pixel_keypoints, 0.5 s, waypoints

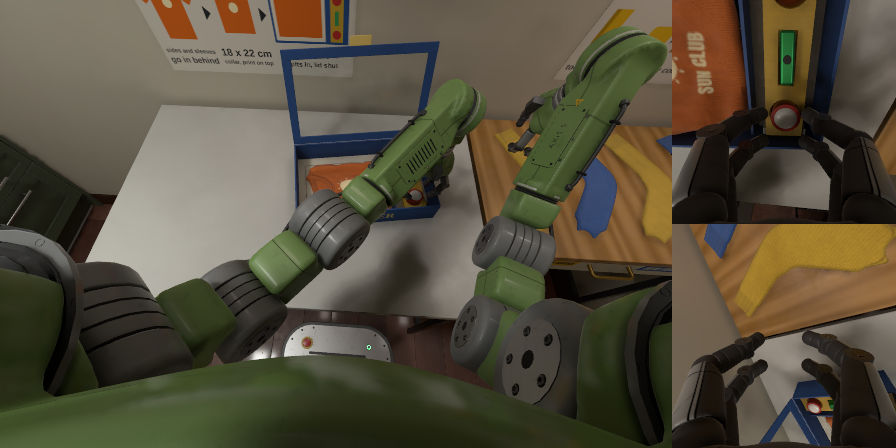R 447 -208 648, 15 10 98, -36 93 -4, 41, tips 18 -29 147, 18 28 147, -18 29 147, -18 -28 147. L 211 -90 704, 1 44 90, 100 -8 3, 37, tips 19 27 147, 18 -26 147, -18 -26 146, -18 26 147. Base. Camera 681, 0 -44 -90

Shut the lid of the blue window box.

R779228259731279308722316307t500500500i500500500m500500500r500500500 L621322266613390306584393304t500500500i500500500m500500500r500499500 B500500500
